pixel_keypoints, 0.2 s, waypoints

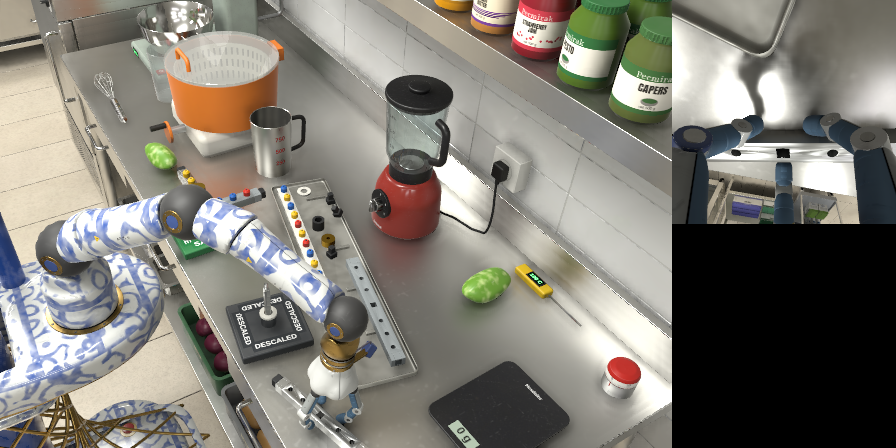R -20 349 1263, -14 77 62, 23 63 -74, 48, tips 0 -30 146, 25 14 146, -32 18 147. Base. Camera 1107, 2 -76 -65

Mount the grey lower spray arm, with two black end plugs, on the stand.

R497704491485747490493789493t500500500i501501500m504498500 B500500500
